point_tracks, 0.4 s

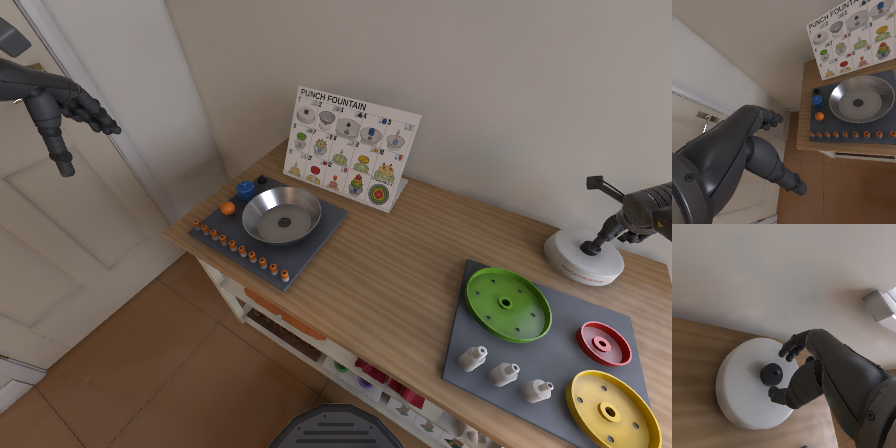R 674 42 691, 0 66 75, 84 -40 36, 50, tips 15 14 124, 24 79 125, 6 79 125, -10 40 66, -21 39 60. L -389 -123 429, 0 67 74, 0 74 -67, 96, tips 15 12 123, 21 -106 124, 4 -106 125, -13 -107 122, -28 -104 102. Base. Head 0 46. Camera 1381, 0 -67 -75
0: (638.7, 206.0, 0.601)
1: (592.4, 245.4, 0.679)
2: (605.9, 233.7, 0.704)
3: (0.015, 0.014, 0.124)
4: (0.024, 0.079, 0.125)
5: (0.006, 0.079, 0.125)
6: (-0.010, 0.040, 0.066)
7: (-0.021, 0.039, 0.060)
10: (24.9, 60.6, 0.340)
11: (65.1, 167.2, 0.390)
12: (110.0, 126.6, 0.468)
13: (0.015, 0.012, 0.123)
14: (0.021, -0.106, 0.124)
15: (0.004, -0.106, 0.125)
16: (-0.013, -0.107, 0.122)
17: (-0.028, -0.104, 0.102)
base: (0.000, 0.000, 0.000)
head: (0.001, 0.800)

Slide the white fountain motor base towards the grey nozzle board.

0: (636.2, 208.0, 0.606)
1: (588.2, 245.4, 0.686)
2: (606.1, 236.6, 0.705)
10: (24.9, 60.5, 0.340)
11: (65.0, 167.1, 0.390)
12: (110.0, 126.5, 0.468)
